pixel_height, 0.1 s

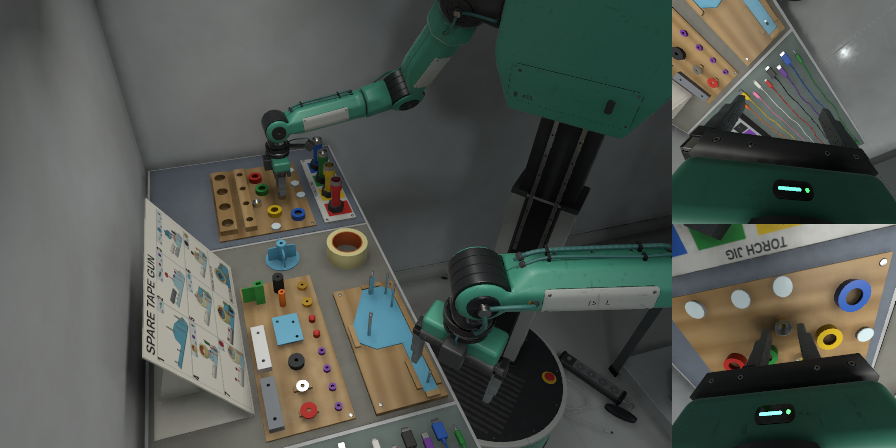R -158 890 1186, 0 100 0, 27 0 -96, 38. L 186 676 423, 0 100 0, 82 0 -57, 110. Base. Camera 929, 1 66 75, 100 -1 0

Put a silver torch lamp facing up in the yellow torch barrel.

R280187038 L451372253500500500500 B500500500
